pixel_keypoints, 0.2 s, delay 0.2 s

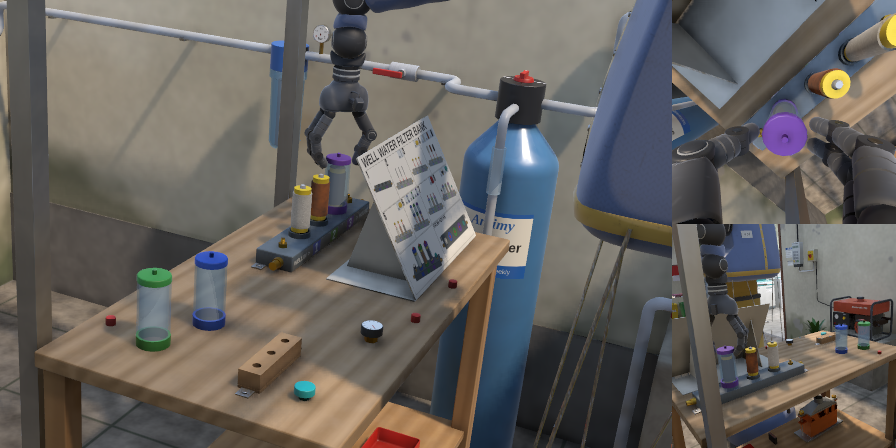R 7 -151 2219, -8 93 35, -94 5 -35, 64, tips 0 -44 177, 15 42 178, -15 43 178. Base. Camera 798, 8 -93 -35

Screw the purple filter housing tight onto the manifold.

R506321500509391512494406489t500500500i500500500m500500500 B500500500
